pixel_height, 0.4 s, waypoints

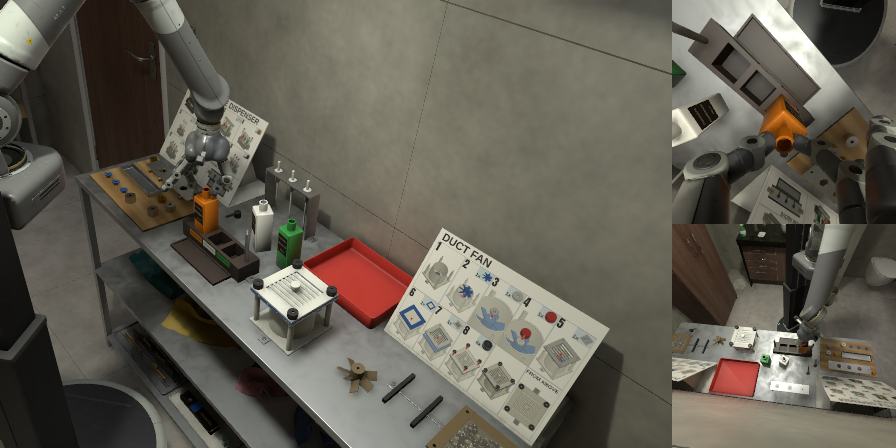R -256 794 1237, -4 100 1, -100 -5 6, 17, tips 0 -21 175, 30 105 172, 0 19 177, -30 99 175. Base. Camera 978, 7 57 82, 99 -13 0

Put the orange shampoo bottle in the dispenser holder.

R205192169500500500485t500519492i500504497m500471486r500500500 B500500500
